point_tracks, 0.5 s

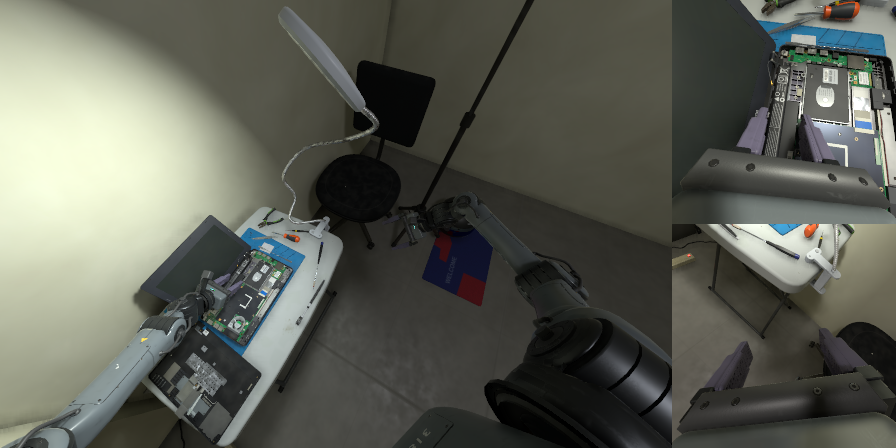R 216 43 877, -70 34 62, -32 -94 16, 94. L -382 214 829, 23 -18 96, 89 44 -13, 45. Base. Camera 855, 0 -52 -85
0: (418.9, 223.6, 0.802)
1: (395.3, 247.9, 0.868)
2: (385.0, 220.4, 0.886)
10: (206.5, 296.9, 0.714)
11: (239.0, 285.0, 0.825)
12: (224.5, 276.6, 0.833)
base: (0.000, 0.000, 0.000)

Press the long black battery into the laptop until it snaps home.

10: (205.4, 296.3, 0.707)
11: (238.3, 284.4, 0.818)
12: (223.7, 276.0, 0.826)
